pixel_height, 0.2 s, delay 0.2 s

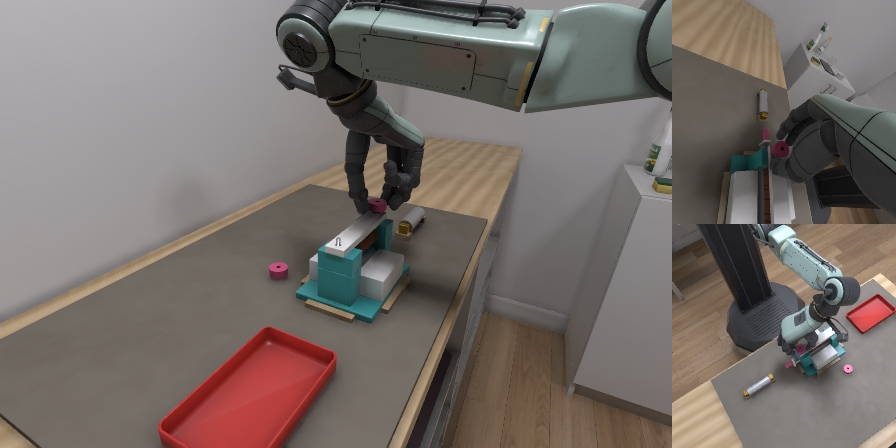R 69 207 559, 0 100 0, 83 0 55, 34, tips 20 30 148, 31 82 150, 8 82 150, -13 48 79. Camera 334, 1 41 91, 100 -2 0

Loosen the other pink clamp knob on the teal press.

R376199127500498500488t500506500i500493500m500493500r499500499
